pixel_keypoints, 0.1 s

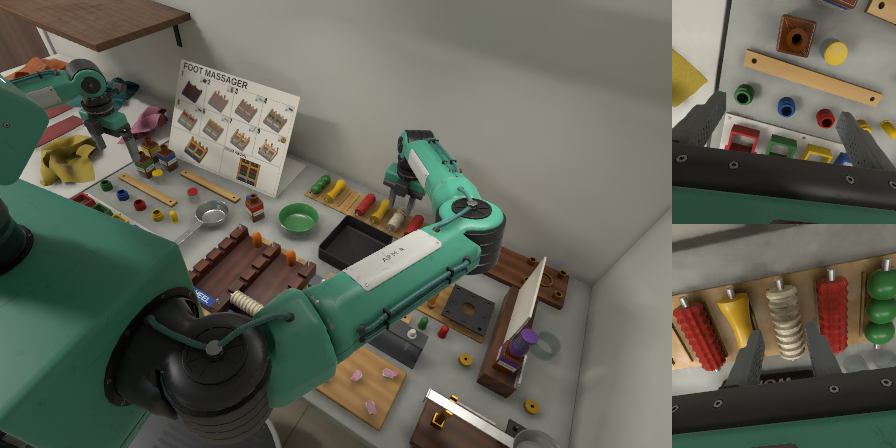R 178 -46 1045, -7 68 73, 85 42 -31, 41. L -602 -201 1035, -6 69 72, 92 32 -23, 110. Base. Camera 780, 6 -68 -73

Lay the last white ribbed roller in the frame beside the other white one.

R570435511 L266332500 B500500500
